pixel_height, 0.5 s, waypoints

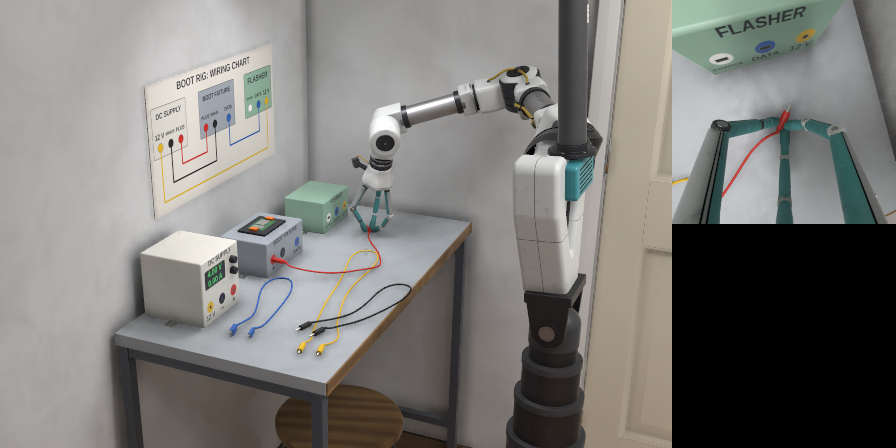R 89 904 2316, -11 96 26, 95 2 30, 5, tips 0 -14 198, 3 4 197, -6 5 196. Base. Camera 914, 0 36 93, 100 1 0

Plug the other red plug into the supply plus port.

R371211057500500499495t500512496i492491496m509492496 B500500500
